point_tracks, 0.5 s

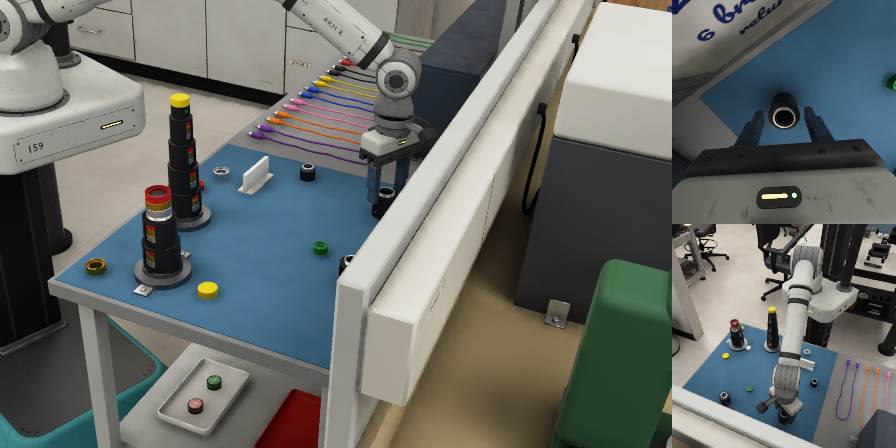R 92 -60 1411, -6 85 52, -74 31 -60, 58. Base. Camera 732, 6 -85 -52
0: (391.9, 129.5, 1.349)
1: (400.3, 183.8, 1.435)
2: (370.2, 196.2, 1.388)
base: (0.000, 0.000, 0.000)

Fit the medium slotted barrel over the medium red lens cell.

0: (390.3, 140.3, 1.359)
1: (398.9, 193.6, 1.445)
2: (368.9, 206.2, 1.399)
